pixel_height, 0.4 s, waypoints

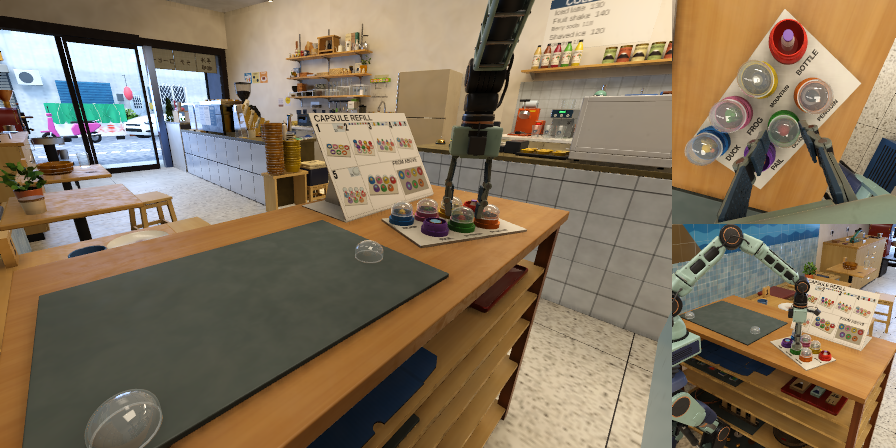R 302 212 686, 0 100 1, 96 0 -27, 53. Base. Camera 272, 0 35 94, 100 -1 0

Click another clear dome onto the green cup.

R463207059501500500498 B500500500
